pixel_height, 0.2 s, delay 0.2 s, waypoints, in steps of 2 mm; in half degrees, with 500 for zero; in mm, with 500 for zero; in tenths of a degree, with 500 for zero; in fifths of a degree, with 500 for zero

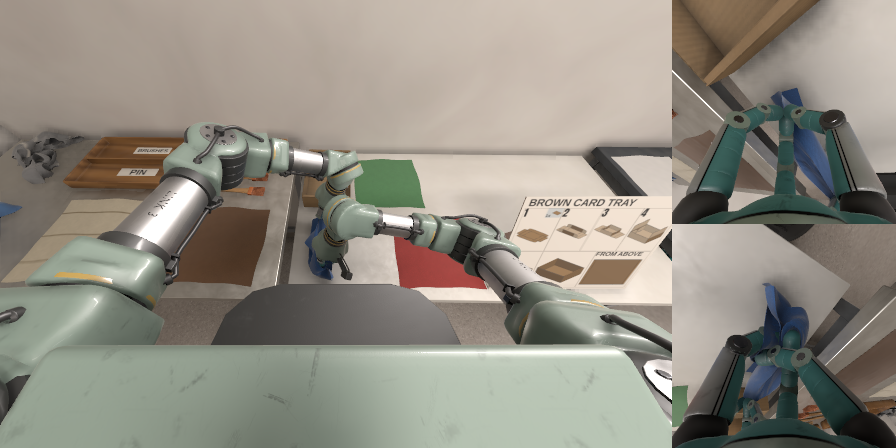R -40 615 267, -26 97 0, -96 -25 8, 15, tips 0 -5 141, -24 -14 127, 14 1 132. L -41 616 443, -26 96 12, 96 27 -7, 0, tips 0 8 145, 6 -6 145, -6 0 142. Base. Head 0 57. Camera 1495, 0 84 54, 100 0 0

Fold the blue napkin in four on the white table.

R333263427500499502508t500513491i497499497m502490495 L333215427500500510527t500477484i472519473m526512478 B499500500
